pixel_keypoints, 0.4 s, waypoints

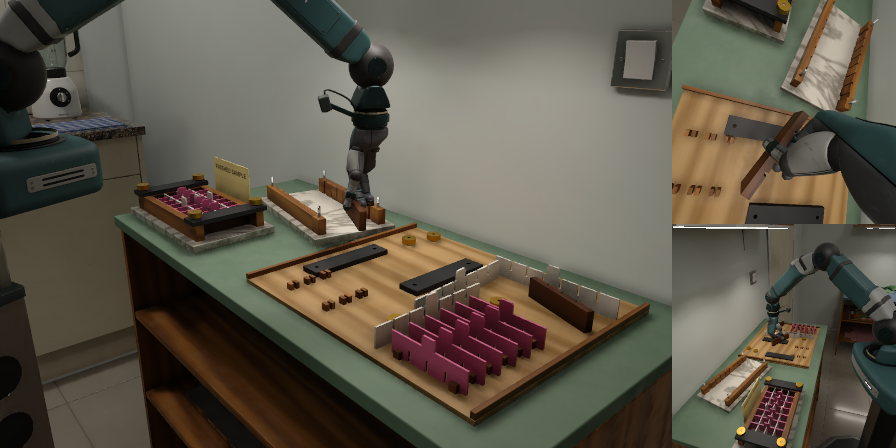R 50 -32 1024, 10 95 -30, -12 31 94, 0, tips 44 58 114, 19 43 117, 5 40 110. Base. Camera 1254, -1 -94 -33

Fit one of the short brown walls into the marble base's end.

R513363592504444597506450595t493504499i501497498m500500500 B500500500
